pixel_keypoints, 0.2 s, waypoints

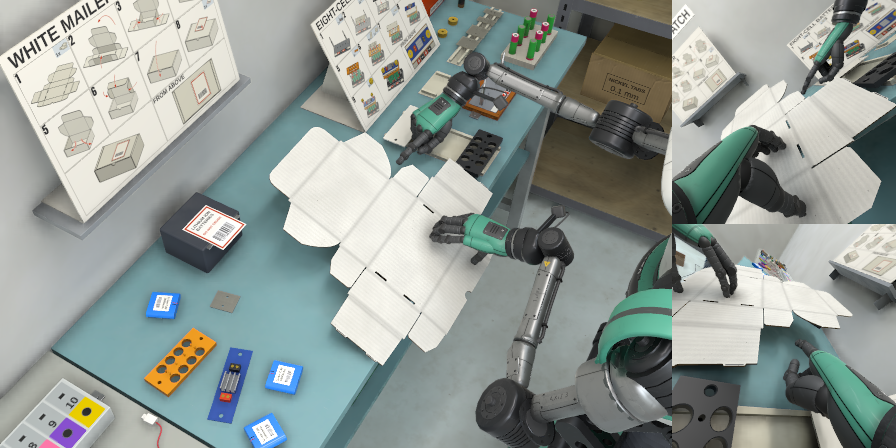R 204 -155 1727, -14 74 66, -80 31 -51, 0, tips 26 83 87, 26 143 97, 5 40 64, -10 38 59, -20 33 60. L 251 42 1563, -40 39 83, 75 65 6, 79, tips 15 -1 126, 21 -93 127, 4 -98 125, -12 -100 122, -27 -99 105. Base. Camera 2062, -1 -66 -75

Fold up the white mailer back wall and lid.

R600332500591395500585400500t500500500i500500500m500500500r500500500l500501498 L654494501636549500605509501t500495500i500500500m500501500r500500500l500498500 B500500500
